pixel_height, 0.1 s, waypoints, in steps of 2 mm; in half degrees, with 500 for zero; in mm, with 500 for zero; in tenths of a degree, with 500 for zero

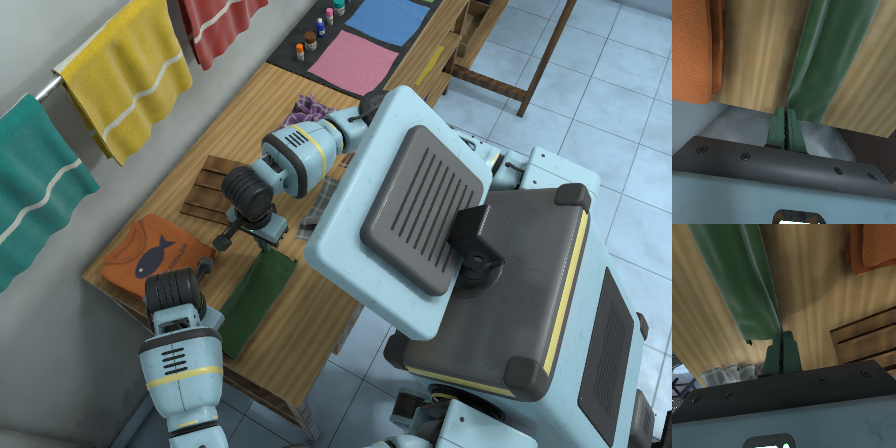R -167 955 474, 1 100 0, -88 1 48, 2. L -271 954 286, 0 100 0, 88 0 -48, 3. Base. Camera 1811, -1 88 48, 100 2 0

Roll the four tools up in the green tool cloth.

R267249413500500500502 L209334416500500500502 B500500500
